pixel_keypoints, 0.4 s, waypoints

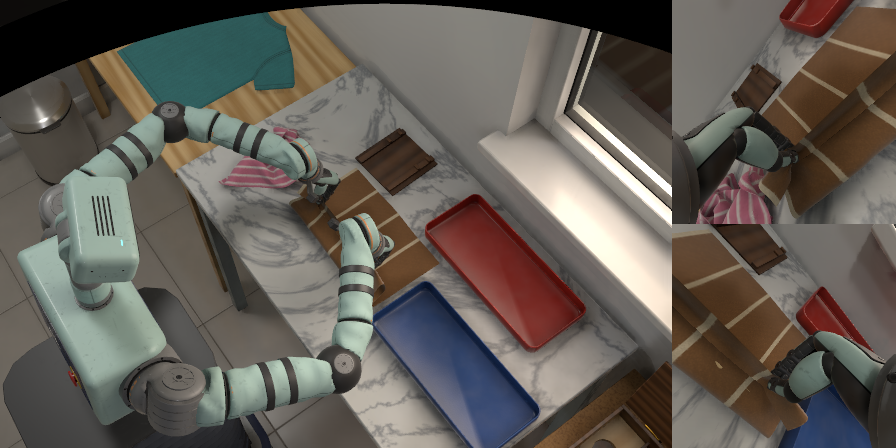R 88 88 1833, -18 62 76, 81 -35 47, 0, tips 13 25 103, 18 35 103, 5 35 103. L -32 -59 1925, -18 62 77, -81 35 -47, 0, tips 12 -30 105, 16 -40 105, 5 -38 105. Base. Camera 1694, -4 -51 -86

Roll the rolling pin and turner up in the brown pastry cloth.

R559512525541563521546559522t501513496i499492496m500498499 L506418525490471519497467522t503480493i501512495m499506496 B500500500
